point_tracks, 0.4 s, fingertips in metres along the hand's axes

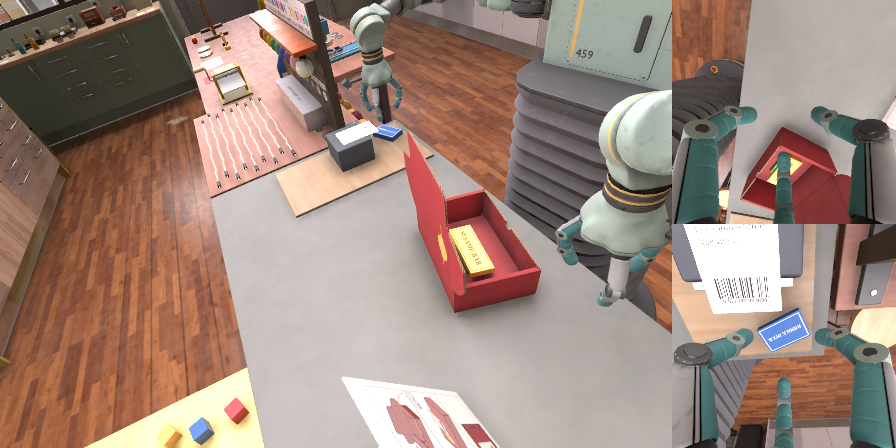R 141 -353 1124, 24 70 67, 21 -71 67, 78, tips 0 -47 147, 41 24 146, -41 24 146. L 386 70 529, 27 69 68, -36 72 -59, 70, tips 0 43 146, 37 -22 146, -37 -22 146. Base. Camera 650, -23 -70 -68
0: (374.2, 69.8, 1.043)
1: (378.8, 116.4, 1.091)
2: (382.7, 100.3, 1.157)
3 thumb: (0.000, -0.047, 0.147)
4 index: (0.041, 0.024, 0.146)
5 middle: (-0.041, 0.024, 0.146)
10: (624.7, 212.9, 0.447)
11: (604.6, 297.6, 0.502)
12: (600.4, 248.0, 0.555)
13 thumb: (0.000, 0.043, 0.146)
14 index: (0.037, -0.022, 0.146)
15 middle: (-0.037, -0.022, 0.146)
base: (0.000, 0.000, 0.000)

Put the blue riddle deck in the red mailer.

0: (374.4, 77.3, 1.068)
1: (378.1, 122.6, 1.117)
2: (382.9, 106.4, 1.182)
5 middle: (-0.040, 0.023, 0.146)
10: (624.9, 213.2, 0.447)
11: (604.6, 298.0, 0.502)
12: (600.4, 248.0, 0.555)
15 middle: (-0.037, -0.021, 0.146)
